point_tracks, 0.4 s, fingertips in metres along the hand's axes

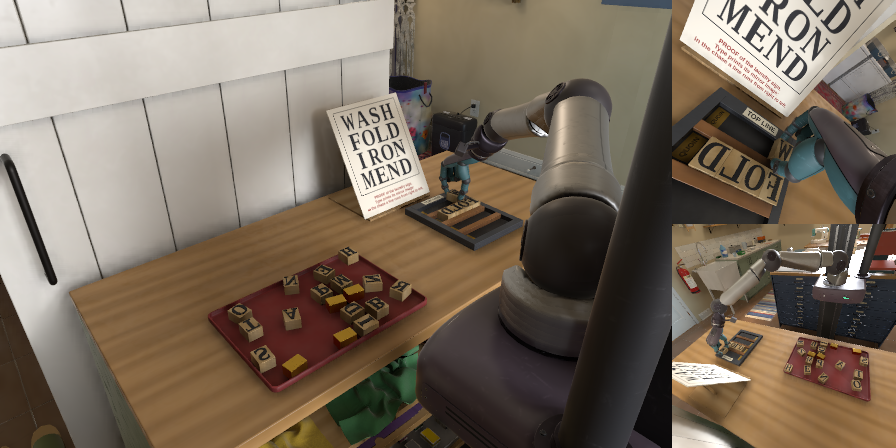R 312 -83 1346, 5 87 49, -60 -37 71, 19, tips 15 23 124, 15 69 125, 7 44 63, -10 42 56, -22 42 51. Base. Camera 636, -3 -87 -49
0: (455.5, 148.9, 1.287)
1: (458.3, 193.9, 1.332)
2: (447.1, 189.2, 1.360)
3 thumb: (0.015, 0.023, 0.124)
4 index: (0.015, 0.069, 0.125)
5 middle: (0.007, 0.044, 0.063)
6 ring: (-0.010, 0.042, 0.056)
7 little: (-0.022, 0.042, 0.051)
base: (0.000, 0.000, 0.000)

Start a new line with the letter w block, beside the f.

0: (457.0, 149.5, 1.289)
1: (459.5, 194.5, 1.335)
2: (447.9, 189.4, 1.363)
3 thumb: (0.015, 0.021, 0.124)
4 index: (0.015, 0.071, 0.125)
5 middle: (0.007, 0.045, 0.063)
